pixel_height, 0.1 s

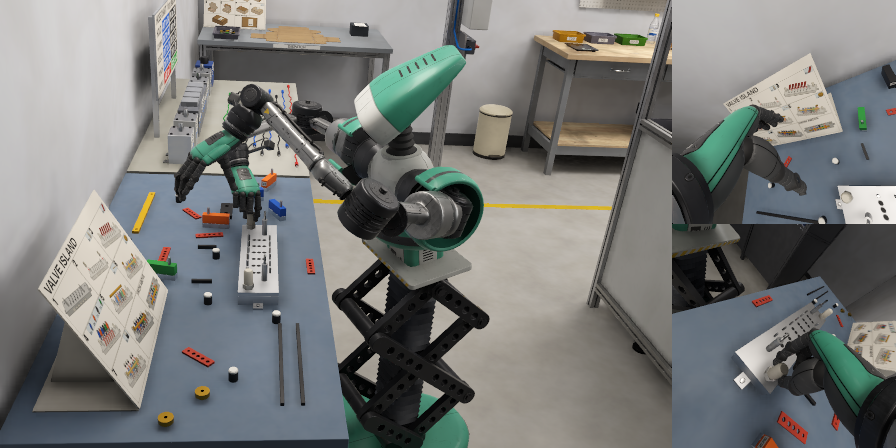R -183 822 1714, 1 100 -2, 43 -2 -90, 1, tips 6 35 125, 27 58 126, 6 45 70, -10 42 62, -21 40 56. L -238 595 1360, 0 100 0, 91 0 42, 96, tips 15 12 123, 21 -106 124, 4 -106 125, -13 -107 122, -28 -104 102. Base. Camera 897, 3 44 90, 100 -7 0

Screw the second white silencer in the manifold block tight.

R249215075500500500499t513513495i493485494m500500500r500500500l500500500 L206188302 B500500500
